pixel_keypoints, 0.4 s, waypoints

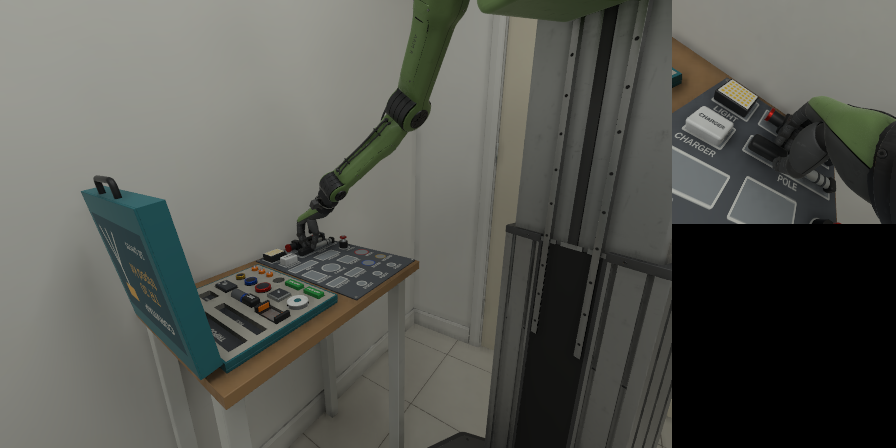R -86 66 987, 4 96 29, -75 -16 64, 17, tips 14 30 124, 24 61 126, 6 62 125, -10 43 56. Base. Camera 1159, -6 -96 -27

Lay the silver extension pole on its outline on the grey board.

R470475500478531497468527503t500496500i500505500m500504500r500500500 B500500500
